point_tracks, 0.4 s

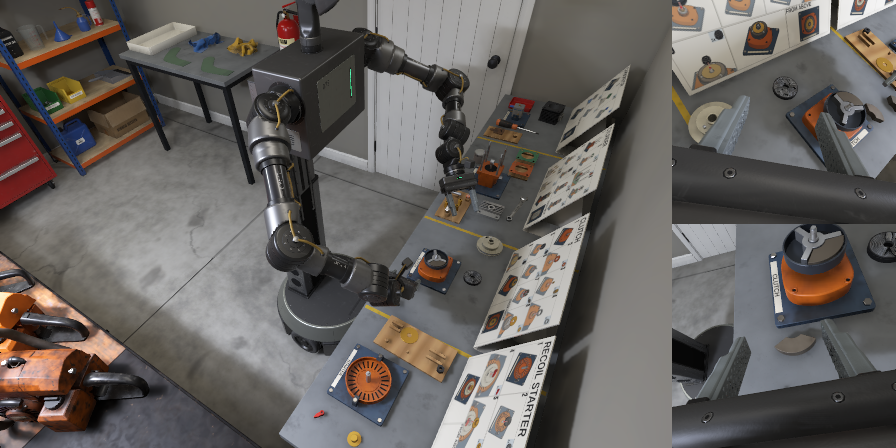R 221 171 1257, 44 -7 90, 86 33 -39, 71. L 430 -46 1320, 20 96 -17, -98 19 -10, 66. Base. Camera 1100, -6 -70 -71
0: (393.1, 285.1, 1.149)
1: (391.5, 271.6, 1.275)
2: (418.2, 282.6, 1.239)
10: (454.9, 175.2, 1.340)
11: (451.8, 211.6, 1.315)
12: (476.3, 206.8, 1.324)
base: (0.000, 0.000, 0.000)

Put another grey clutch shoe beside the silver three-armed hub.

0: (394.6, 288.1, 1.161)
1: (392.5, 274.8, 1.287)
2: (419.1, 285.3, 1.251)
10: (454.7, 175.1, 1.340)
11: (451.6, 211.6, 1.315)
12: (476.1, 206.8, 1.324)
